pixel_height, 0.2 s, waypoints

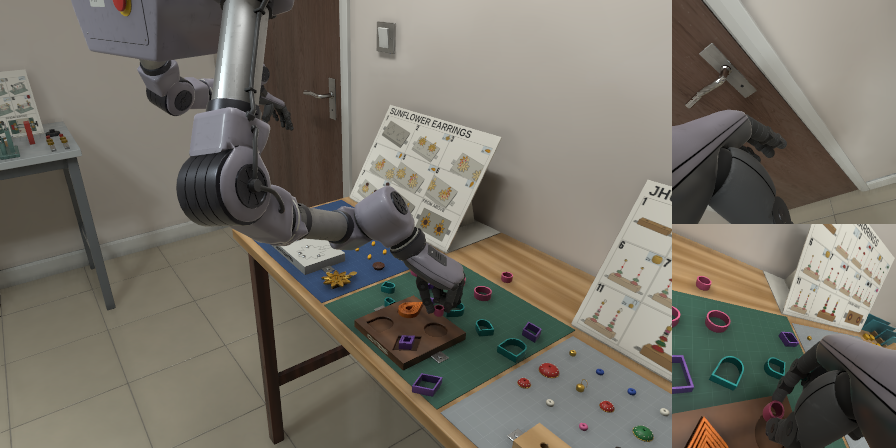R 177 558 779, 0 100 0, 98 0 -17, 5, tips 15 32 124, 22 62 125, 5 44 69, -11 41 62, -27 38 56. L -209 455 1644, 0 100 0, -67 0 -74, 96, tips 15 12 123, 26 -105 124, 5 -106 125, -16 -106 122, -40 -102 103. Base. Camera 614, -1 44 90, 100 3 0

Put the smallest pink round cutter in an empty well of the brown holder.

R436312055500500500495t501503499i500498499m500500500r500500500l500500500 L275129159500500500500 B500500500
